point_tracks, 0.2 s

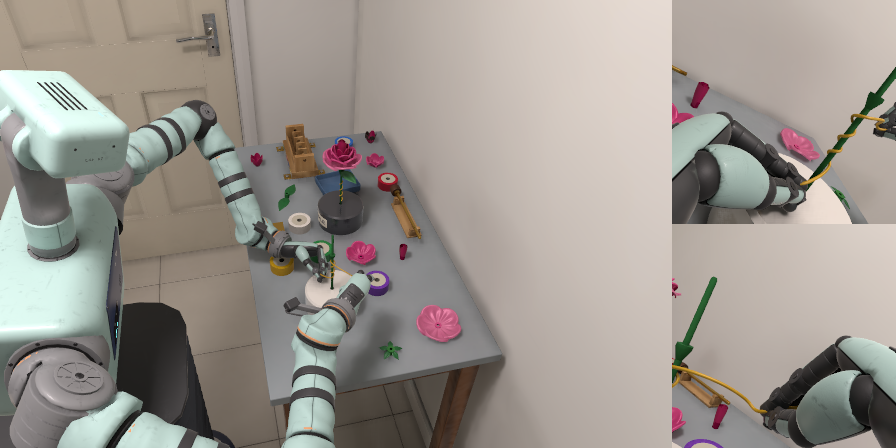R 46 120 1082, 14 3 99, 66 -75 -7, 0, tips 12 38 103, 18 41 105, 3 39 105. L -35 114 1189, 39 75 -54, -92 26 -30, 0, tips 12 -39 105, 18 -43 106, 4 -37 105. Base. Camera 1754, 1 -75 -67
0: (351.6, 287.8, 0.963)
1: (354.6, 286.0, 1.083)
2: (361.1, 278.6, 1.081)
3: (0.012, 0.038, 0.103)
4: (0.018, 0.041, 0.105)
5: (0.003, 0.039, 0.105)
10: (300.1, 233.5, 1.254)
11: (314.9, 275.8, 1.186)
12: (323.3, 273.2, 1.192)
13: (0.012, -0.039, 0.105)
14: (0.018, -0.043, 0.106)
15: (0.004, -0.037, 0.105)
base: (0.000, 0.000, 0.000)

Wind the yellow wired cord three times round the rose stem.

0: (362.8, 280.6, 0.978)
1: (360.3, 277.8, 1.098)
2: (367.7, 271.4, 1.097)
3: (0.014, 0.045, 0.100)
4: (0.017, 0.033, 0.102)
5: (0.004, 0.037, 0.103)
10: (300.1, 233.6, 1.254)
11: (314.8, 275.8, 1.186)
12: (323.2, 273.2, 1.192)
13: (0.014, -0.050, 0.101)
14: (0.017, -0.032, 0.102)
15: (0.004, -0.034, 0.103)
